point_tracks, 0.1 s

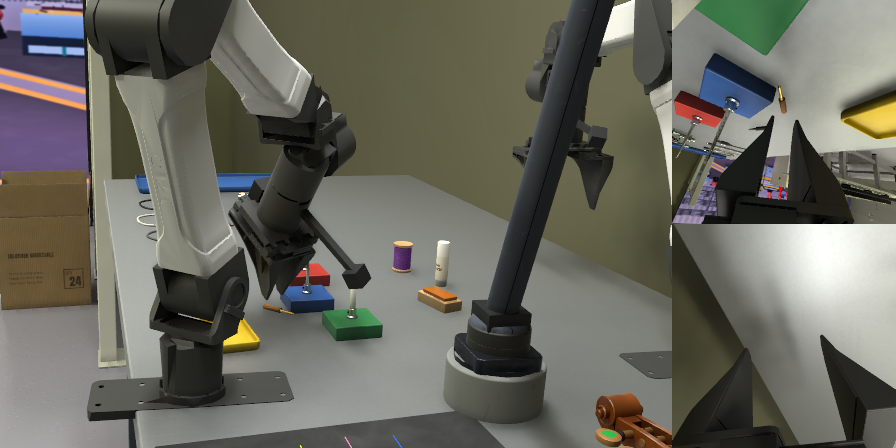R 365 -34 1204, -4 97 24, -98 1 -20, 75. L -79 84 998, -36 69 63, -73 20 -65, 22. Camera 359, 4 -97 -24
0: (578.5, 124.1, 1.175)
1: (597.0, 201.1, 1.213)
2: (541.1, 201.2, 1.194)
10: (305.4, 224.0, 0.923)
11: (261.0, 292.0, 0.985)
12: (286.3, 283.6, 1.012)

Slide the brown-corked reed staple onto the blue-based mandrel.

10: (303.8, 227.2, 0.920)
11: (259.4, 294.6, 0.983)
12: (284.7, 285.6, 1.010)
